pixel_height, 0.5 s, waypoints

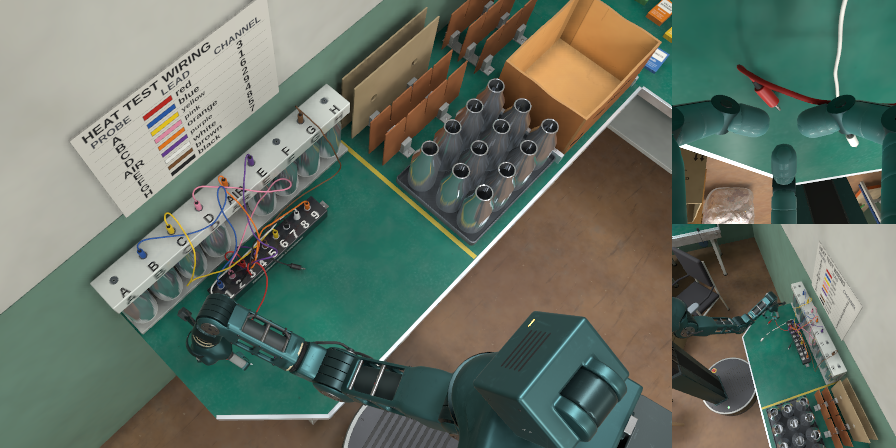R -218 1441 296, 29 96 1, 91 -27 31, 23, tips 0 -20 136, 17 10 136, -17 10 136. Base. Camera 1505, 1 92 39, 100 -1 0

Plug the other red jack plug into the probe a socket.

R233358041511552478503t500499500i502501501m498501501 B500500500
